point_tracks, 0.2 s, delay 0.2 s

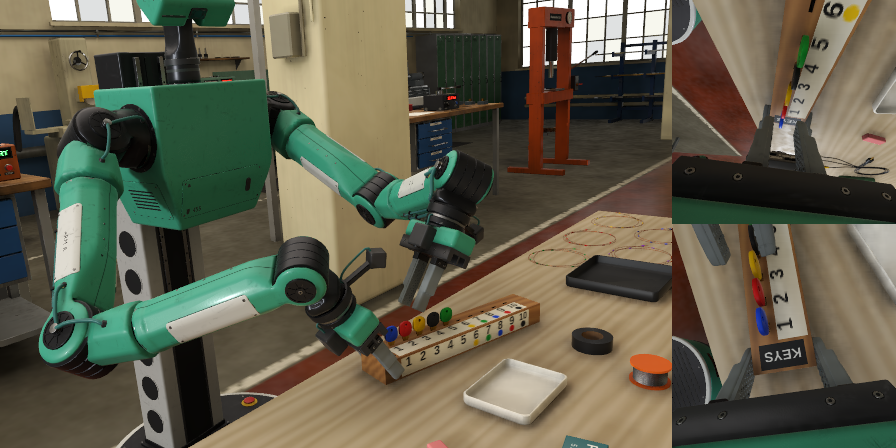R 67 205 882, 54 69 49, 54 17 -82, 60. L 120 118 914, -39 92 -7, 54 17 -82, 23. Camera 441, -7 -97 -24
0: (336.8, 310.3, 0.823)
1: (364.1, 350.1, 0.915)
2: (396.3, 369.3, 0.850)
10: (441.6, 228.2, 0.922)
11: (421.8, 303.1, 0.896)
12: (403.7, 295.5, 0.931)

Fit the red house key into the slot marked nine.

0: (336.9, 310.3, 0.824)
1: (367.0, 351.8, 0.910)
2: (393.2, 367.3, 0.856)
10: (437.5, 246.3, 0.922)
11: (416.9, 321.4, 0.897)
12: (400.3, 313.7, 0.930)
